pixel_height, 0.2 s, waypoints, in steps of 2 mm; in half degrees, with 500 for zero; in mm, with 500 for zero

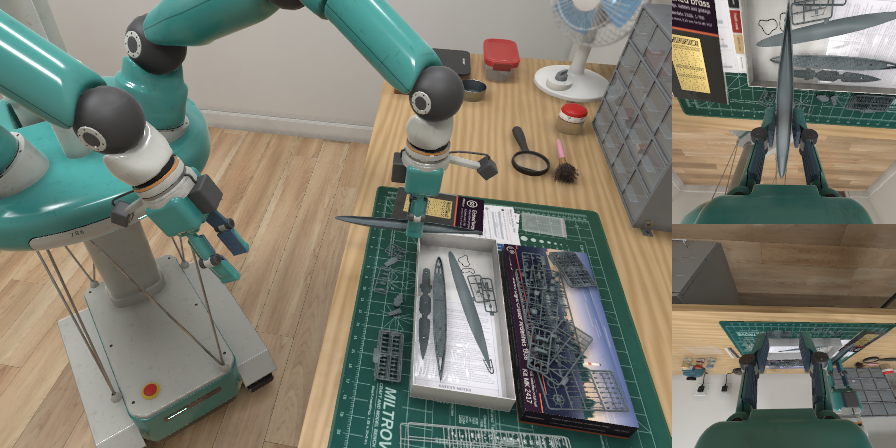R -140 478 436, 44 90 -4, 10 0 100, 40. L 134 538 573, 0 100 0, -14 0 -99, 20. Camera 1402, 0 69 73, 100 0 0

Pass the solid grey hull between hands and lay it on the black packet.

R231258462 L425206429500502499490
